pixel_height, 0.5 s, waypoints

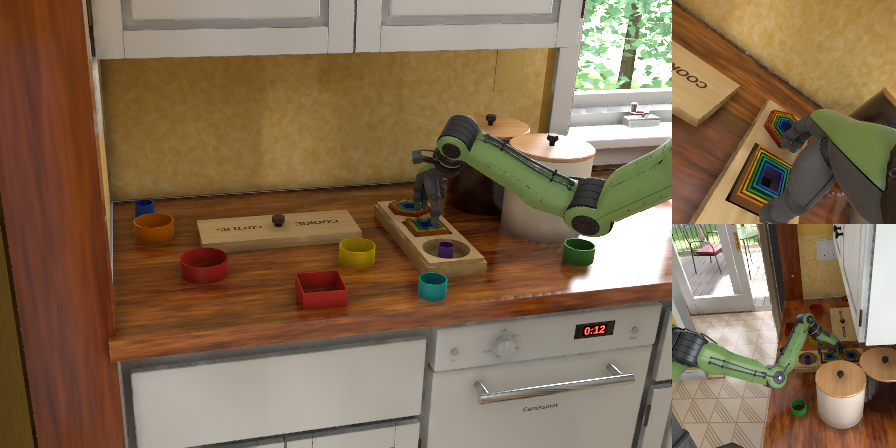R 212 639 1577, 1 100 0, -20 0 98, 78, tips 16 0 124, 24 93 125, 7 94 125, -10 40 65. Base. Camera 710, 1 39 92, 100 -2 0

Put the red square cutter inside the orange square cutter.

R442196090500528500499t500501500i500500500m500500500r500500500 B500500500
